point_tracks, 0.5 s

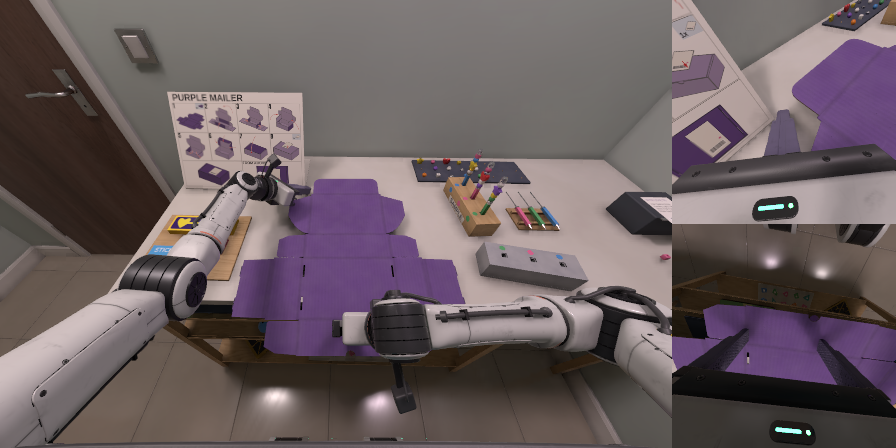R 76 228 522, 0 40 91, -100 0 0, 128. L -100 -113 805, 50 -9 86, 77 50 -40, 0. Base. Head 0 48. Camera 1326, 0 -67 -74
0: (379.1, 327.6, 0.412)
1: (403.9, 328.1, 0.522)
2: (335.7, 327.9, 0.522)
10: (280.3, 188.1, 0.702)
11: (307.4, 190.5, 0.801)
12: (303.1, 187.9, 0.809)
base: (0.000, 0.000, 0.000)
head: (0.001, 0.839)

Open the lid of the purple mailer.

0: (379.0, 328.2, 0.414)
1: (403.6, 328.6, 0.524)
2: (335.7, 328.4, 0.524)
10: (288.1, 188.6, 0.700)
11: (314.3, 191.0, 0.799)
12: (309.9, 188.3, 0.807)
head: (-0.001, 0.838)
